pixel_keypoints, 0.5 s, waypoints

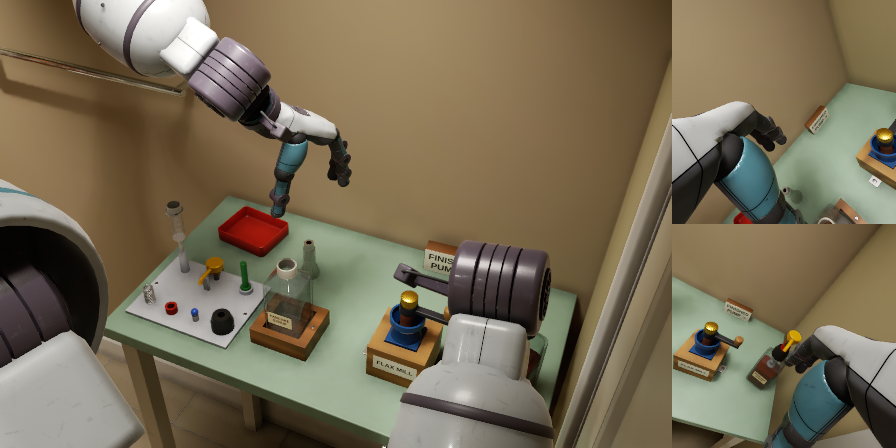R 202 166 859, 0 78 62, 57 -51 65, 119, tips 21 -14 152, 30 130 154, 6 130 155. L -42 -55 1069, -1 78 62, -71 43 -55, 109, tips 22 7 153, 34 -122 155, 9 -123 154. Camera 918, 0 -78 -62

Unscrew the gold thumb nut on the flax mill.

R672591500 L481362499458474516507447483t500480500i500521500m500522500
